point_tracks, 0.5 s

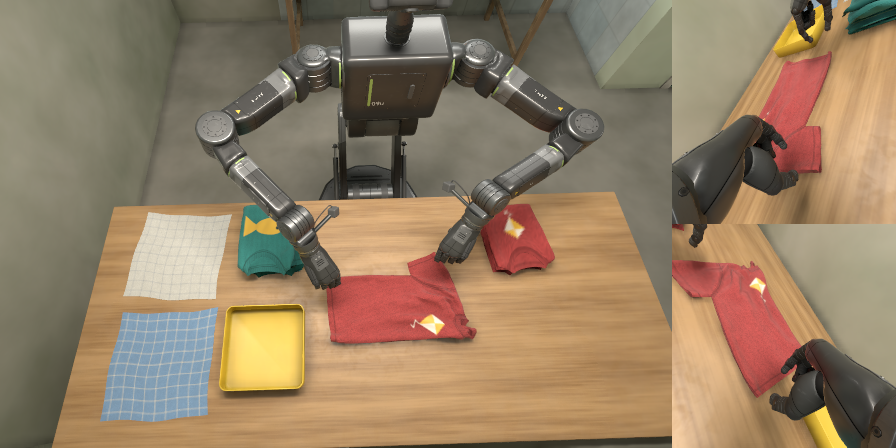R -22 148 1019, 0 42 91, 60 72 -34, 21, tips 15 22 124, 15 72 125, 6 43 75, -10 40 66, -21 39 60. L 311 82 1047, 1 42 91, 61 -72 33, 21, tips 15 -22 125, 15 -73 126, 6 -43 74, -10 -40 66, -21 -39 60. Base. Camera 1074, -1 -42 -91
0: (326.1, 261.8, 0.910)
1: (322.9, 270.0, 1.026)
2: (331.5, 281.2, 1.012)
3: (0.015, 0.022, 0.124)
4: (0.015, 0.072, 0.125)
5: (0.006, 0.043, 0.075)
6: (-0.010, 0.040, 0.066)
7: (-0.021, 0.039, 0.060)
10: (454.2, 235.2, 0.938)
11: (445.8, 246.1, 1.054)
12: (438.4, 256.7, 1.040)
13: (0.015, -0.022, 0.125)
14: (0.015, -0.073, 0.126)
15: (0.006, -0.043, 0.074)
16: (-0.010, -0.040, 0.066)
17: (-0.021, -0.039, 0.060)
base: (0.000, 0.000, 0.000)

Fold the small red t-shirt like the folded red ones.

0: (325.6, 265.0, 0.916)
1: (325.0, 272.0, 1.033)
2: (331.2, 283.6, 1.018)
3: (0.015, 0.024, 0.124)
4: (0.016, 0.068, 0.125)
5: (0.006, 0.043, 0.074)
10: (453.7, 237.7, 0.945)
11: (443.0, 247.5, 1.062)
12: (437.8, 258.8, 1.047)
14: (0.014, -0.072, 0.126)
15: (0.006, -0.043, 0.075)
